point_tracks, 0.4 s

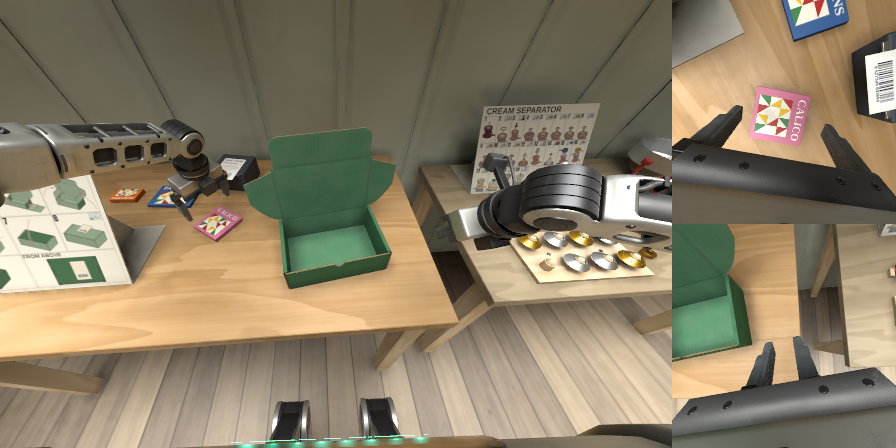R 231 15 454, -9 21 97, 97 -18 13, 26. L -356 -58 622, -22 54 81, 54 -62 56, 110. Base. Head -2 48. Camera 510, 0 -66 -75
0: (495.1, 216.2, 0.337)
1: (438.2, 232.5, 0.451)
2: (459.0, 228.2, 0.457)
10: (194.1, 170.7, 0.524)
11: (225.9, 189.6, 0.658)
12: (185.3, 216.5, 0.585)
base: (0.000, 0.000, 0.000)
head: (-0.029, 0.846)

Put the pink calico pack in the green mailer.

0: (495.3, 216.2, 0.337)
1: (438.3, 232.5, 0.451)
2: (459.1, 228.2, 0.457)
10: (204.9, 190.5, 0.561)
11: (232.5, 204.1, 0.695)
12: (195.9, 231.8, 0.622)
head: (-0.031, 0.845)
